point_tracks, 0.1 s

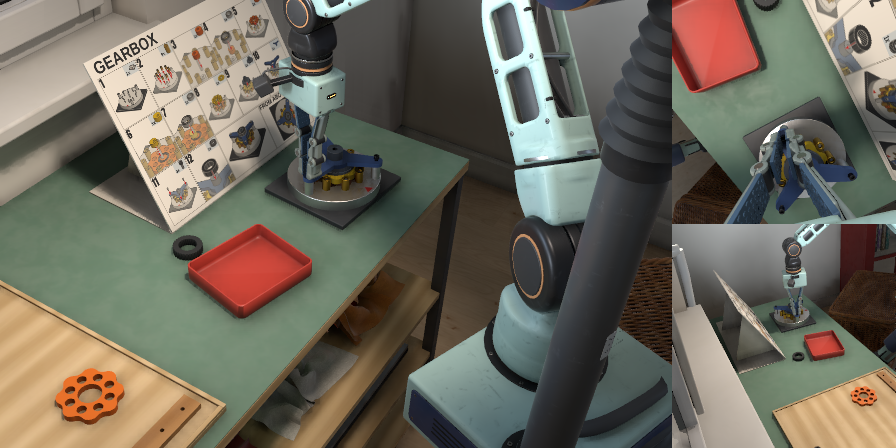R -43 -99 1403, -3 78 63, -65 -50 58, 8. Base. Camera 903, 4 -77 -63
0: (310.3, 100.5, 1.328)
1: (314.4, 167.2, 1.395)
2: (303.9, 159.5, 1.411)
base: (0.000, 0.000, 0.000)

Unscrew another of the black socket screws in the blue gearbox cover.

0: (309.6, 101.3, 1.328)
1: (314.2, 165.4, 1.401)
2: (303.1, 162.5, 1.406)
